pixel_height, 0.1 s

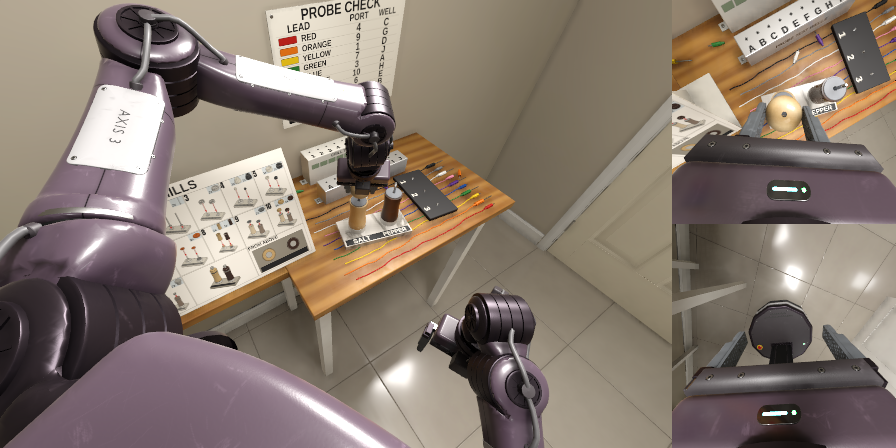R 221 589 155, 0 100 0, 84 0 -55, 110. L 60 485 533, 2 89 46, 100 0 -6, 51. Base. Head 33 49. Camera 680, 0 76 65, 100 0 0

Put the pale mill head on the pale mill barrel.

R451362090 L359186193500500500495 B500500500
